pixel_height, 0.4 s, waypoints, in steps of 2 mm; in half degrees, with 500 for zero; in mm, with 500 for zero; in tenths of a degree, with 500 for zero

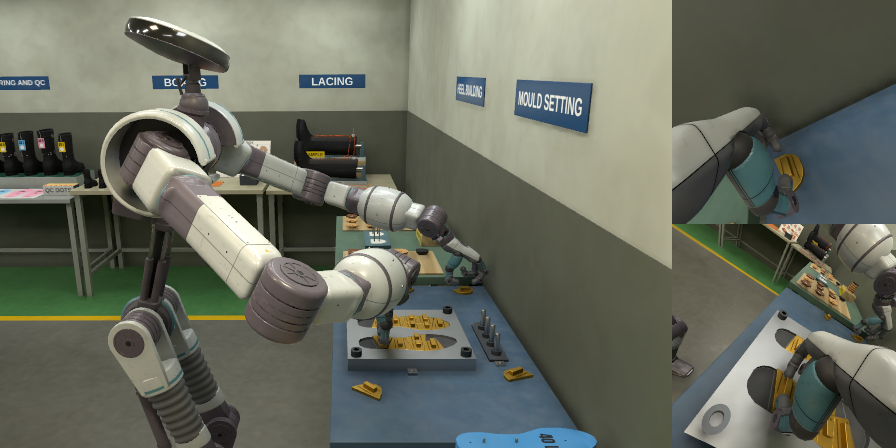R 120 687 1365, -3 100 -8, 2 8 100, 16, tips 25 32 133, 26 83 135, 9 55 79. L 431 702 1794, 0 100 0, -99 0 -14, 26, tips 24 -26 133, 25 -91 135, 8 -54 93. Base. Camera 1547, 0 26 97, 100 1 0

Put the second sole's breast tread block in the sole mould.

R382340429511500498485t502516493i503484493m500499501 L464284423499501500501t500501500i500500500m500499499 B500500500
